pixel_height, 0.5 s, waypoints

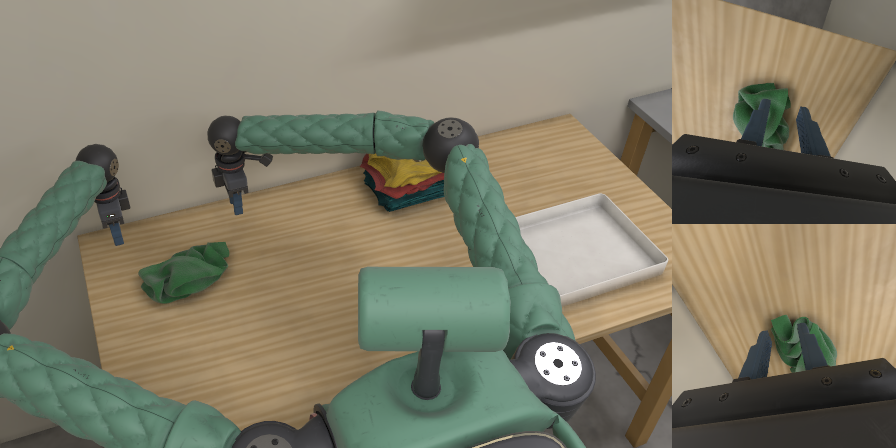R -253 1213 1363, 0 100 0, 35 0 -94, 34. L -522 1212 1259, 0 100 0, -36 0 93, 34. Base. Camera 1389, 0 68 73, 100 1 0

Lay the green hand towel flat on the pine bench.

R222235055500519500500 L116233177 B500500500
